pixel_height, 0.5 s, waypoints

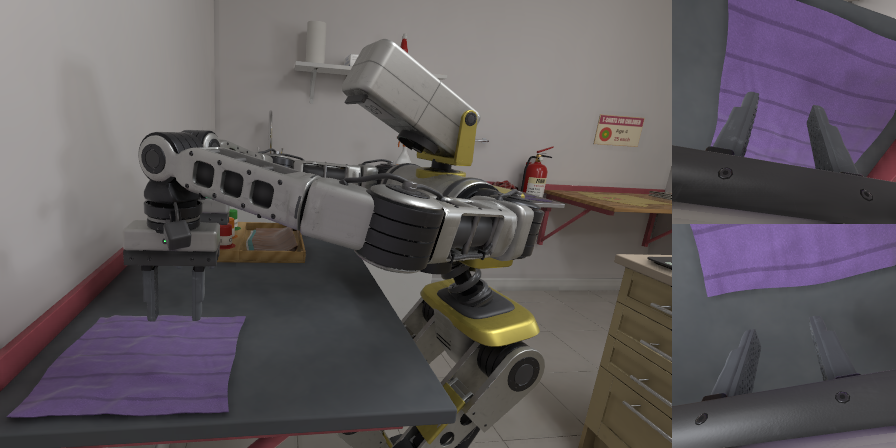R -243 263 687, 0 99 -14, -98 -3 -19, 46. L -204 261 493, -2 100 0, -98 -2 -19, 46. Base. Camera 363, 2 25 97, 100 -6 0

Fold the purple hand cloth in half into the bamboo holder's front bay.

R171299048500507497500 L126369049500507498500 B500500500
